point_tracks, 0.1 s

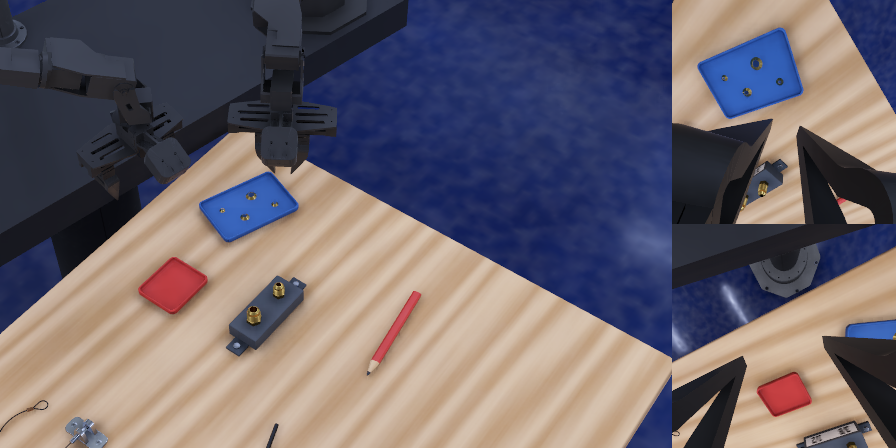R -286 -59 1604, -5 64 77, 74 -49 45, 66. L -77 -82 1621, -3 69 72, 100 4 1, 22. Camera 1282, 2 -66 -75
0: (127.3, 122.8, 1.511)
1: (109.9, 196.2, 1.584)
2: (159.4, 167.7, 1.623)
10: (281.9, 102.5, 1.534)
11: (296.5, 166.8, 1.621)
12: (267.3, 165.6, 1.621)

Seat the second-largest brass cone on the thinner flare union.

0: (127.2, 122.8, 1.511)
1: (109.8, 196.3, 1.584)
2: (159.3, 167.7, 1.623)
10: (259.9, 112.3, 1.533)
11: (275.4, 177.0, 1.619)
12: (246.5, 173.6, 1.622)
